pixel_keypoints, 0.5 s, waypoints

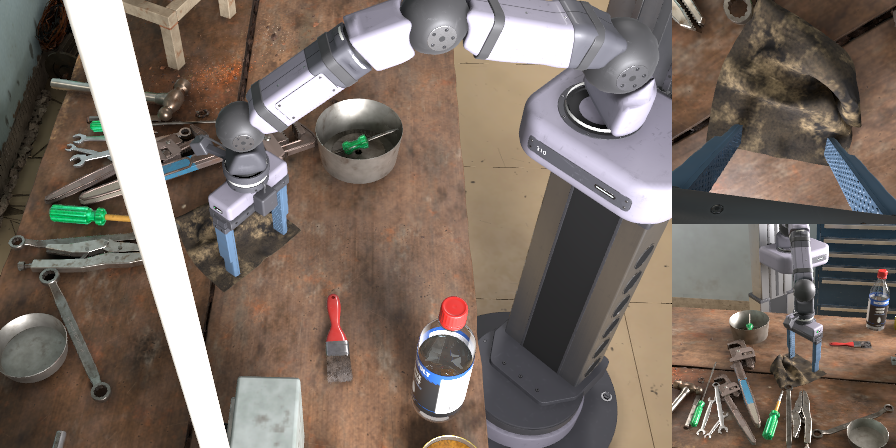R -132 37 1379, 1 64 77, 64 -59 48, 103. Camera 1104, 0 -63 -77

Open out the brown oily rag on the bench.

R453455504441570498470485509
